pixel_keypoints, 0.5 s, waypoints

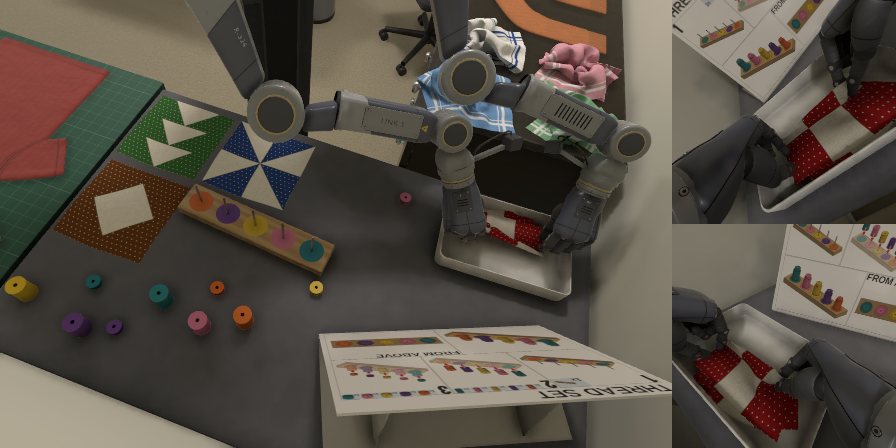R 291 13 843, 38 37 85, 0 92 -40, 0, tips 13 43 125, 20 53 126, 6 45 62, -11 44 55, -22 42 51. L 435 36 854, -10 48 87, 35 -80 48, 3, tips 15 -33 124, 16 -59 125, 7 -43 73, -10 -41 65, -22 -40 58. Base. Camera 740, 9 -49 -87

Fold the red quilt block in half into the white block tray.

R632487487638514488639527488t503520493i499481492m500500500r500500500l501499501 L740498486705535486704545489t500499500i500499501m500500499r500500499l500500500 B500500500
